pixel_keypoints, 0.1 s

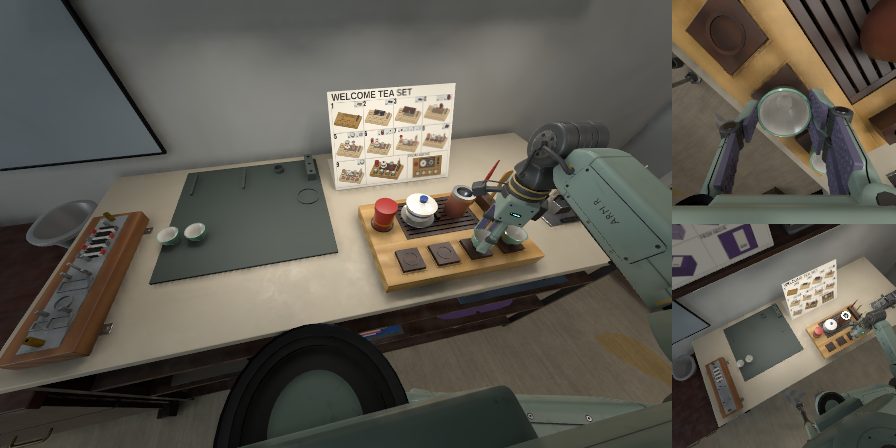R 361 32 542, 0 64 76, 48 -67 57, 51. Base. Head -11 50. Camera 527, 0 -64 -77

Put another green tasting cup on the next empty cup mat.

R675469512644535514647508506 B500500500
